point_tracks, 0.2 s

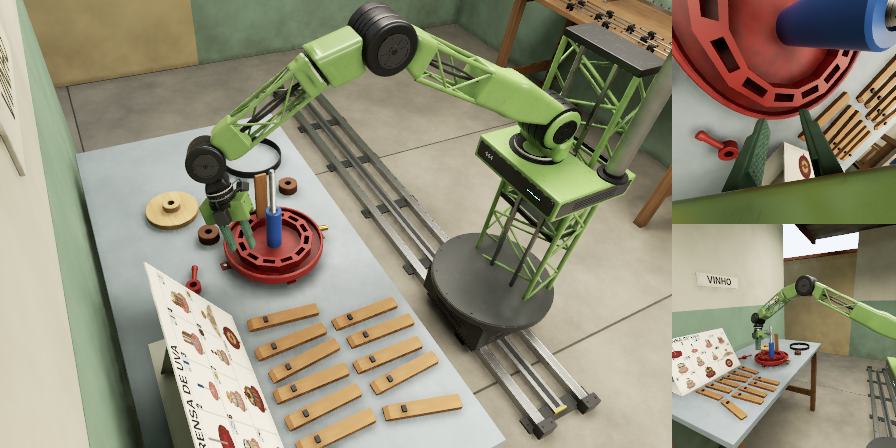R -226 58 1243, 25 83 49, 95 -13 -27, 39. Base. Camera 1819, 7 -71 -70
0: (225.0, 205.0, 1.184)
1: (231.8, 248.2, 1.250)
2: (253.6, 245.3, 1.235)
base: (0.000, 0.000, 0.000)

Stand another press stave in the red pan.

0: (232.0, 224.5, 1.146)
1: (240.8, 263.1, 1.227)
2: (261.8, 263.2, 1.204)
